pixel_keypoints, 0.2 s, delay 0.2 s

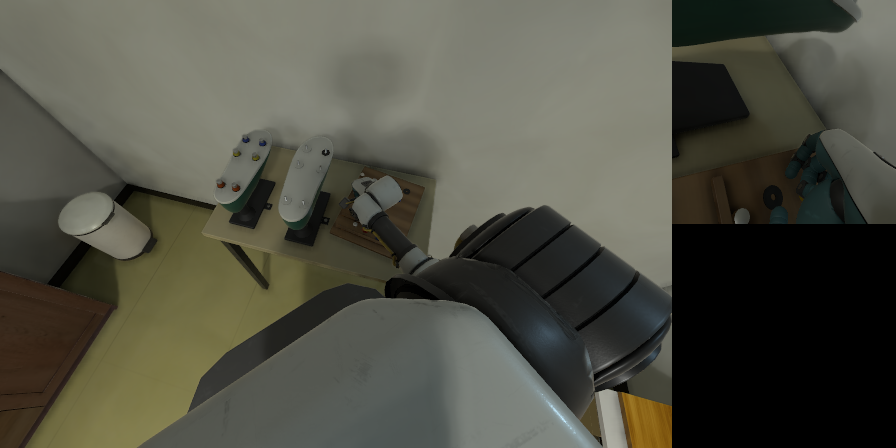R 78 -69 905, 0 48 88, -30 -84 45, 17, tips 17 24 107, 17 70 108, 6 43 74, -10 40 66, -22 39 60. Base. Head -33 61. Camera 785, 0 -48 -88

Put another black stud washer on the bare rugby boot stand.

R525437507t500500500i500500500m500500500r500500500l500500499 B500500500
